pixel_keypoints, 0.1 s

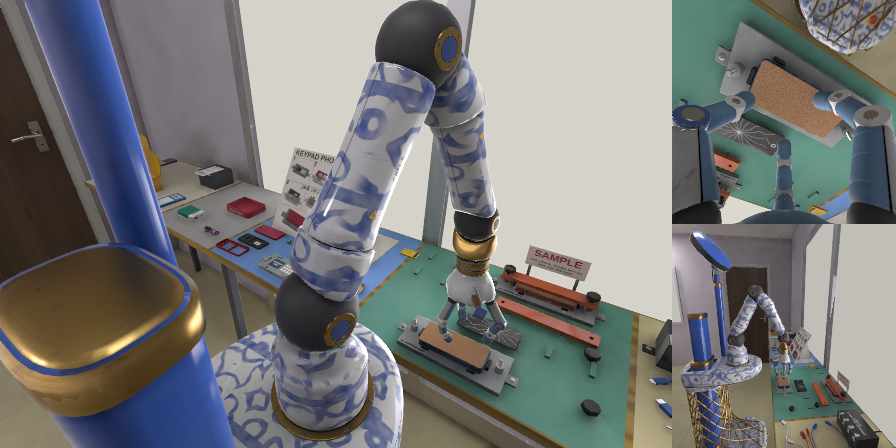R 269 217 720, 9 90 43, -77 -21 60, 68, tips 0 -42 146, 36 21 146, -36 21 146. Base. Camera 623, -3 -88 -48

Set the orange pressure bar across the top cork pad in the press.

R642572502656659500619632504t500501500i499499500m501499500
